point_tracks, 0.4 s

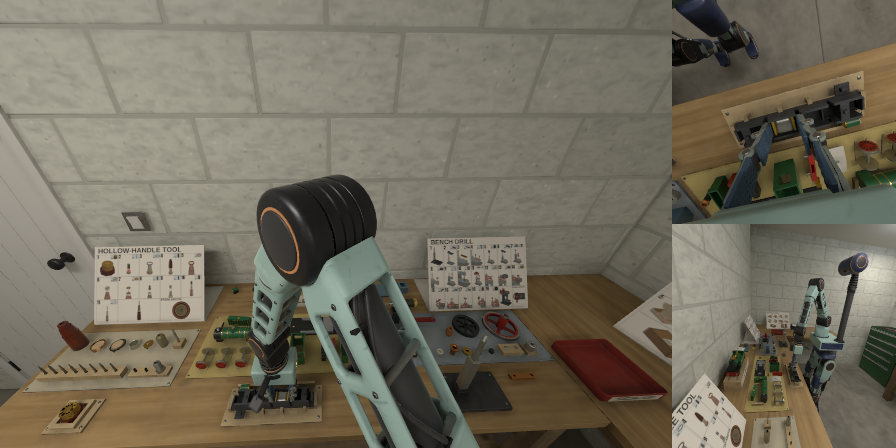R -148 465 614, -4 84 54, -100 -1 -5, 43. Base. Camera 759, 0 -88 -48
0: (276.3, 371.2, 0.550)
1: (292.4, 392.2, 0.616)
2: (269.2, 392.9, 0.612)
base: (0.000, 0.000, 0.000)

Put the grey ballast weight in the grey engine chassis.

0: (280.2, 364.0, 0.539)
1: (295.4, 386.1, 0.605)
2: (273.3, 387.0, 0.601)
